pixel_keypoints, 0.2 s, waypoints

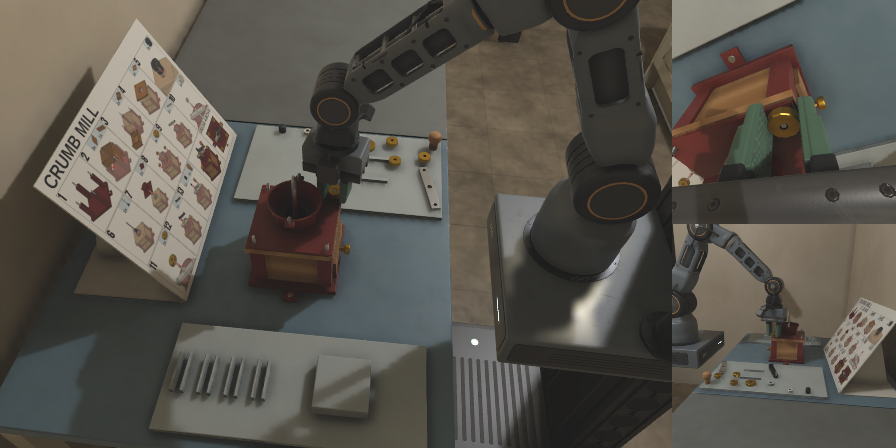R -1 -59 911, -2 64 77, 95 25 -19, 25. Base. Camera 782, 2 -64 -77

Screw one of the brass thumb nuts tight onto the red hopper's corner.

R501362501484440501514451499 B500500500
